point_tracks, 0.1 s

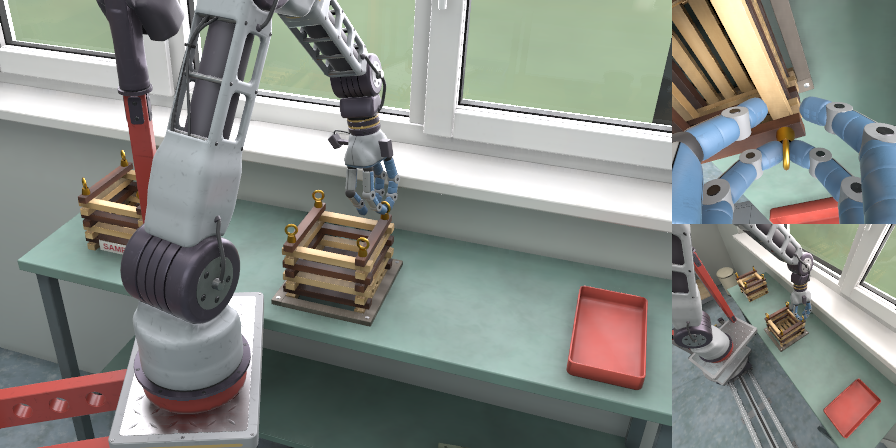R 78 -37 1447, 16 90 40, 63 -41 66, 23, tips 19 -19 147, 18 20 147, -18 9 146, -18 -7 145. Base. Camera 1584, 0 -86 -52
0: (366.3, 144.6, 1.399)
1: (369.0, 208.3, 1.433)
2: (382.2, 199.5, 1.462)
3: (0.019, -0.019, 0.147)
4: (0.018, 0.020, 0.147)
5: (-0.018, 0.009, 0.146)
6: (-0.018, -0.007, 0.145)
base: (0.000, 0.000, 0.000)

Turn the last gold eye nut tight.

0: (373.9, 142.6, 1.409)
1: (369.2, 205.8, 1.443)
2: (388.2, 200.6, 1.460)
4: (0.018, 0.019, 0.147)
5: (-0.018, -0.008, 0.138)
6: (-0.018, 0.009, 0.136)
